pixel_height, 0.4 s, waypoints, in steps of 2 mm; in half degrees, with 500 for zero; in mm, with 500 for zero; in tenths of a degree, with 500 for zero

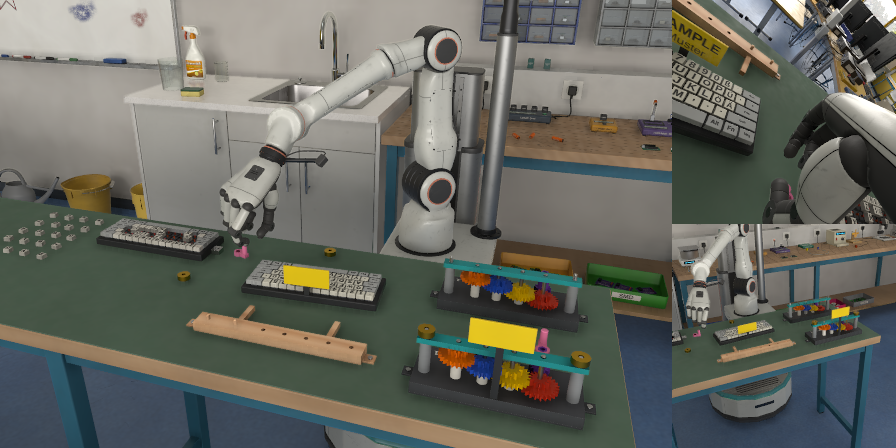R -200 612 1244, -13 99 2, -54 -5 -84, 18, tips 24 39 154, 24 94 157, 9 62 105, -14 57 94, -31 56 84. Base. Camera 1513, 0 41 91, 100 0 0

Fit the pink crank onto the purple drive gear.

R235245437502503501501t500499500i500500500m500500500l500500500 B500500500
